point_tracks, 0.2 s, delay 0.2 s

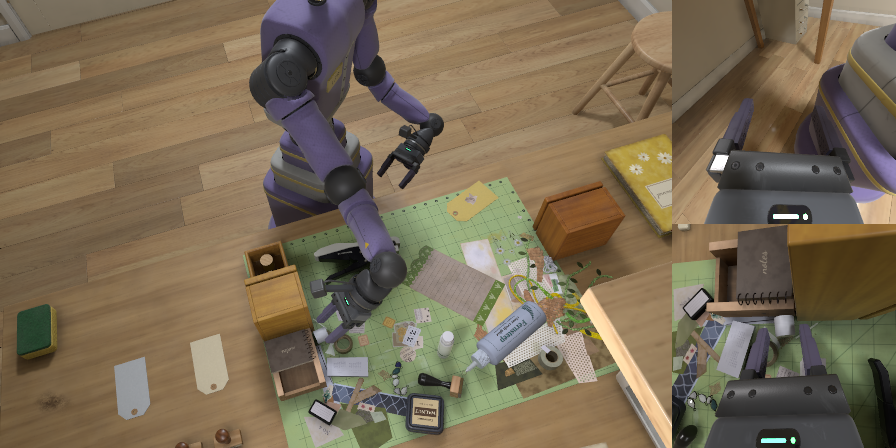R -15 195 1040, -60 65 47, -38 -75 55, 35. L 148 -121 1454, -60 79 -8, -67 -45 59, 68. Camera 1771, -7 -52 -85
0: (366.6, 288.8, 0.984)
1: (332.3, 339.0, 1.025)
2: (321.6, 314.4, 1.055)
10: (418.0, 141.3, 1.464)
11: (379.2, 170.4, 1.480)
12: (403.7, 183.7, 1.428)

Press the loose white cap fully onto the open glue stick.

0: (363.5, 293.6, 0.997)
1: (330.0, 343.1, 1.038)
2: (319.3, 318.8, 1.068)
10: (418.0, 141.4, 1.464)
11: (379.3, 170.5, 1.480)
12: (403.7, 183.7, 1.428)
